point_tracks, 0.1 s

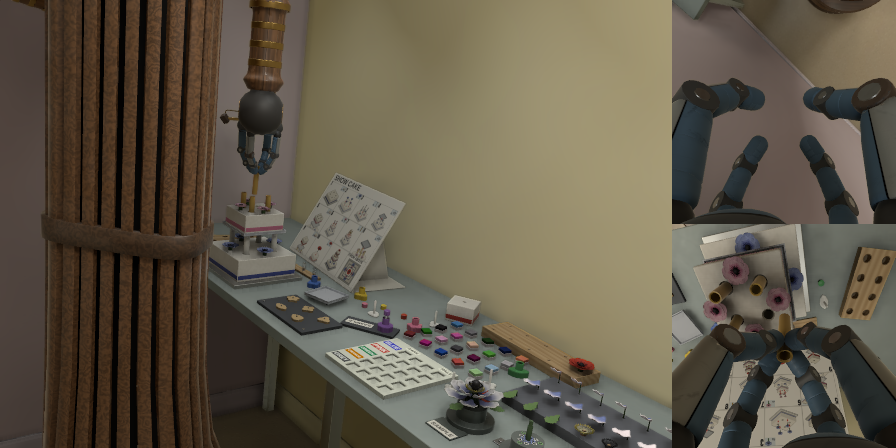R -236 -167 2101, -11 96 26, 35 -21 91, 9, tips 0 -13 178, 14 0 178, -1 15 178, -14 0 179. L -770 -346 2105, -10 96 25, 56 26 -79, 60, tips 0 40 179, 40 0 179, 0 -40 179, -39 0 179. Base. Camera 709, 10 -96 -25
0: (259.1, 127.2, 2.070)
1: (253.7, 167.8, 2.088)
2: (258.1, 166.5, 2.115)
3: (0.000, -0.013, 0.178)
4: (0.014, 0.000, 0.178)
5: (-0.001, 0.015, 0.178)
6: (-0.014, 0.000, 0.179)
10: (77.9, 66.4, 2.074)
11: (81.3, 109.2, 2.073)
12: (74.0, 105.5, 2.136)
13: (0.000, 0.040, 0.179)
14: (0.040, 0.000, 0.179)
15: (0.000, -0.040, 0.179)
16: (-0.039, 0.000, 0.179)
base: (0.000, 0.000, 0.000)

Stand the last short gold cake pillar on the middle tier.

0: (263.3, 132.2, 2.058)
1: (258.7, 172.9, 2.079)
2: (261.7, 172.0, 2.097)
3: (0.000, 0.010, 0.162)
4: (-0.020, -0.001, 0.153)
5: (0.000, -0.019, 0.152)
6: (0.022, 0.002, 0.152)
10: (78.0, 66.5, 2.075)
11: (81.4, 109.2, 2.073)
12: (74.1, 105.5, 2.137)
14: (0.039, 0.000, 0.179)
16: (-0.040, 0.000, 0.179)
